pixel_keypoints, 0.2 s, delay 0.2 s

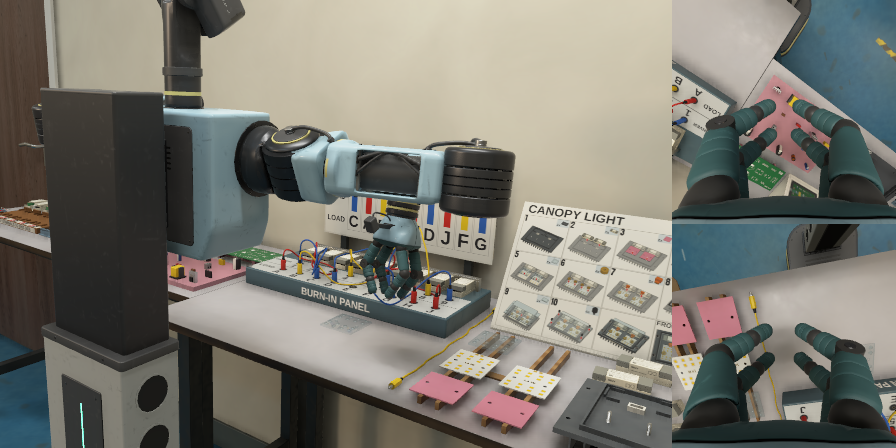R 94 118 1118, -18 98 5, -71 -17 68, 22, tips 19 -19 131, 19 19 131, -19 19 131, -19 -19 131. L -373 -75 1524, -3 100 0, -100 -3 0, 16, tips 19 16 131, 19 -16 131, -19 -16 131, -19 16 131. Base. Camera 504, 3 -98 -22

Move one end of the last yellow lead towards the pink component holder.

R573553434567660424548652418r500500500 L352382500342453500359454500t500500500i500500501m500500500r500501500 B500500500
